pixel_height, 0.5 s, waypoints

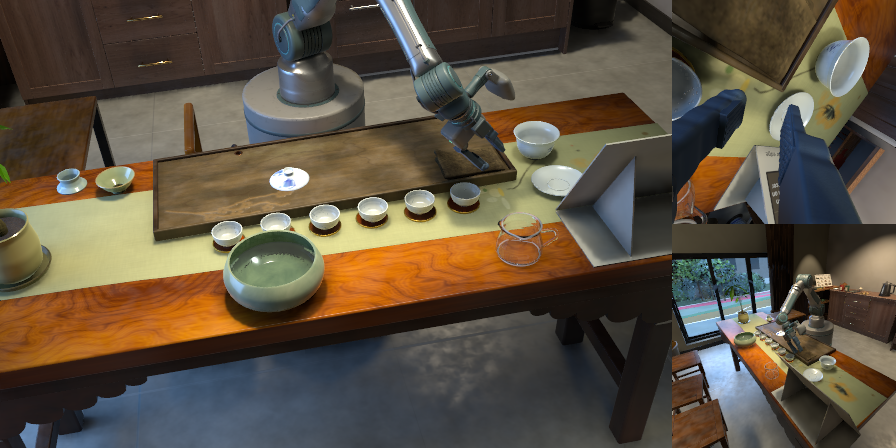R 297 887 1391, 56 78 29, 68 -63 39, 38. Base. Camera 977, -4 61 79, 100 6 0

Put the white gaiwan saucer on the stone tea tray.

R536159061508517491500 B500500500
